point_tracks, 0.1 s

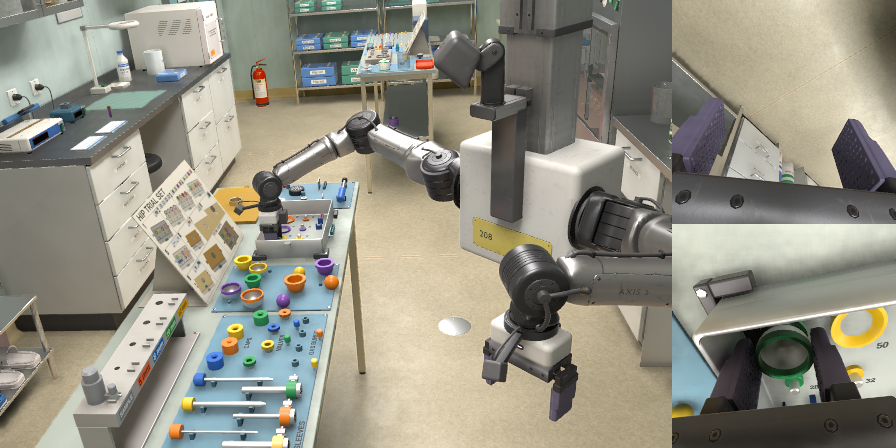R -185 47 1925, 8 91 42, 10 -42 90, 45. L 265 228 895, 8 91 42, -63 -28 73, 94. Base. Camera 864, -8 -91 -42
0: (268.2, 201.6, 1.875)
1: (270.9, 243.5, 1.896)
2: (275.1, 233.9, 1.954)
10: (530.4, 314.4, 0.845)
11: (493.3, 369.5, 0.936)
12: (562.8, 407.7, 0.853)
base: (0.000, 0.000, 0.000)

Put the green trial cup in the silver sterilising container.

0: (268.4, 202.9, 1.877)
1: (271.3, 244.0, 1.902)
2: (274.8, 235.8, 1.952)
10: (530.4, 314.4, 0.845)
11: (493.3, 369.5, 0.936)
12: (562.8, 407.7, 0.854)
